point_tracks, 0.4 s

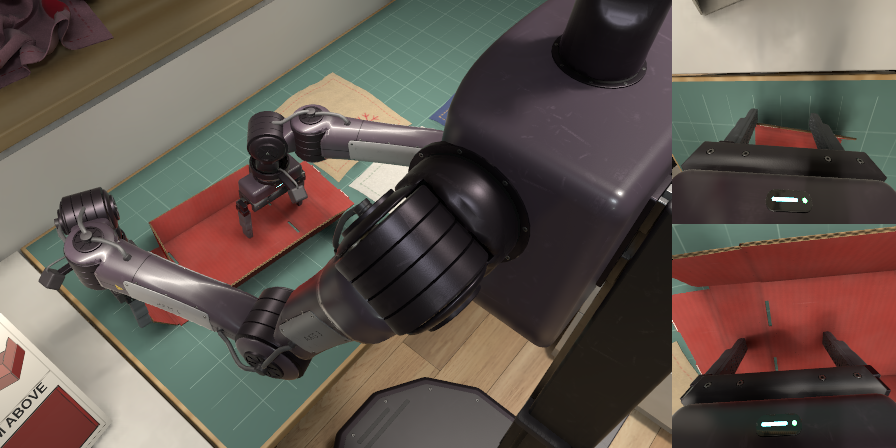R -120 -18 1230, -4 60 80, -74 52 -43, 110. L -338 132 1062, 6 70 71, -66 -51 55, 75. Base. Camera 979, 3 -61 -79
0: (269.3, 171.5, 1.134)
1: (298.2, 196.6, 1.257)
2: (244.7, 231.2, 1.202)
10: (107.3, 254.8, 0.976)
11: (116.2, 287.0, 1.088)
12: (144.0, 320.1, 1.035)
base: (0.000, 0.000, 0.000)

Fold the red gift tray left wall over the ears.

0: (271.9, 177.5, 1.144)
1: (300.8, 202.8, 1.266)
2: (247.5, 237.0, 1.210)
10: (109.0, 253.4, 0.977)
11: (117.8, 285.2, 1.089)
12: (146.1, 318.2, 1.038)
